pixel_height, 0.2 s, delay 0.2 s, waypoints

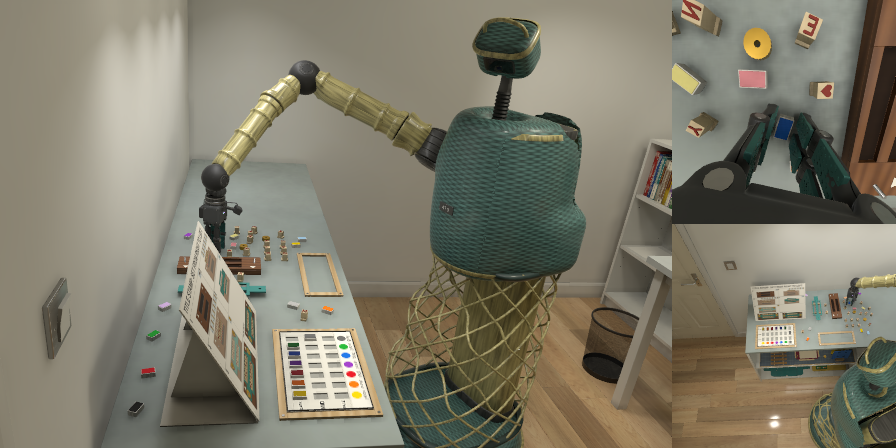R -330 775 1650, 0 100 0, -16 0 -99, 27. Base. Camera 799, 3 37 93, 100 -9 0

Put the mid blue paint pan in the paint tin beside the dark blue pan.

R214243025500502500473 B500500500
